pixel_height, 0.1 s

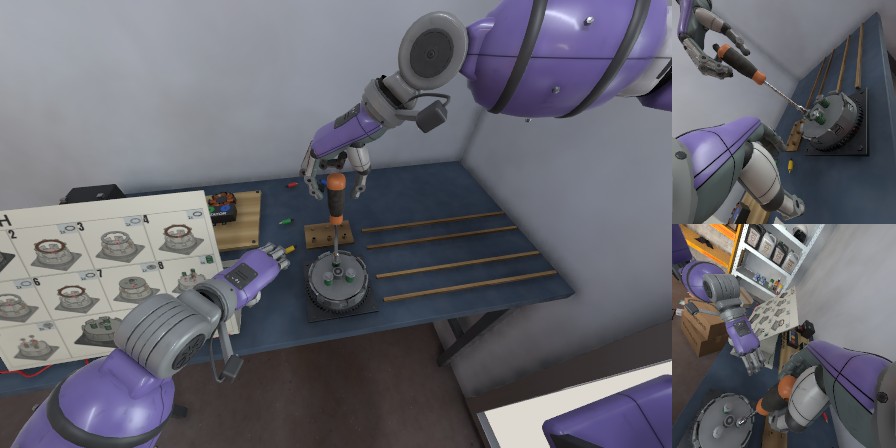R 1 268 322, 0 100 0, -99 0 11, 44, tips 15 18 124, 24 76 125, 6 76 125, -10 40 66. L -135 442 251, -8 91 41, -58 29 -76, 70, tips 15 -4 125, 21 -89 125, 4 -89 125, -12 -90 122. Base. Camera 538, 0 74 68, 100 0 0

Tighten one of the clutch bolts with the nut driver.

R336191267500448500499t500500500i500499500m500500500r500500500 L267281094500500500501t500499500i500500500m500499500r500500500 B500500500
